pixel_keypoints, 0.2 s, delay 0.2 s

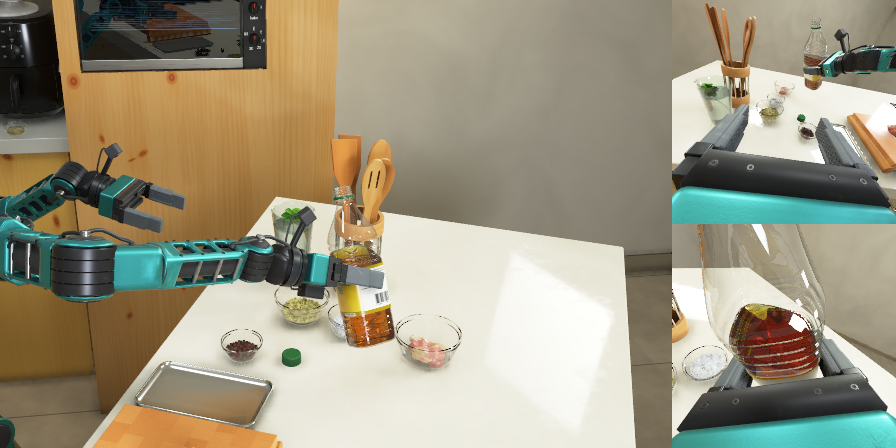R 47 96 1496, 88 18 44, 46 -6 -89, 77. L -325 -22 1685, 94 30 -13, -26 43 -86, 94. Camera 1877, 3 -89 -46

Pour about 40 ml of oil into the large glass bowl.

R479574508539606486553603486 L276454500319501500344464500
